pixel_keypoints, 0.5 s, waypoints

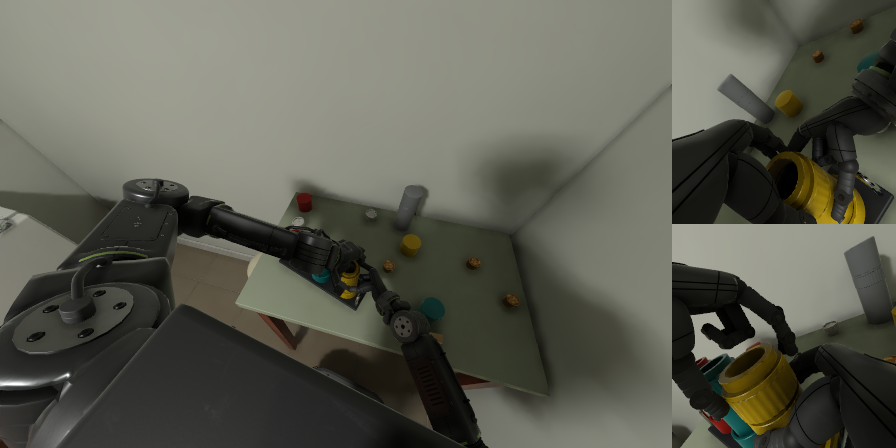R 36 146 631, -89 -2 45, 31 -74 59, 51, tips 13 6 105, 20 70 105, 5 70 105, -8 36 47, -18 35 43. L 35 119 596, 1 62 79, -75 52 -40, 62, tips 13 -2 105, 20 -77 105, 6 -77 105, -8 -34 55, -18 -33 50. Base. Head 23 52. Camera 676, 0 -62 -78

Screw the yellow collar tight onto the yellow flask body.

R554584500509589507514563493t502529495i499486498m500487497r500499500l501499501 L514529500501578503521554498t500499500i501504500m499504500r500500499l500500500 B500500500
